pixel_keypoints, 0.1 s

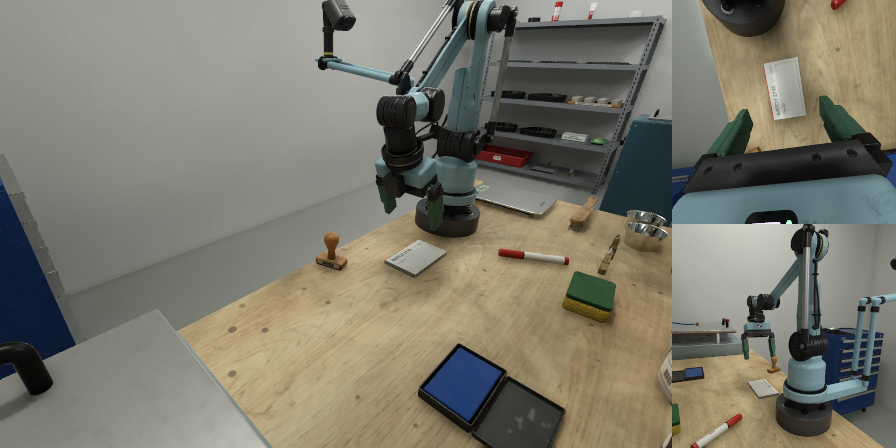R 148 -21 666, 26 71 65, 71 32 -63, 94. Camera 400, 1 -89 -45

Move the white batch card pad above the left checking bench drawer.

done
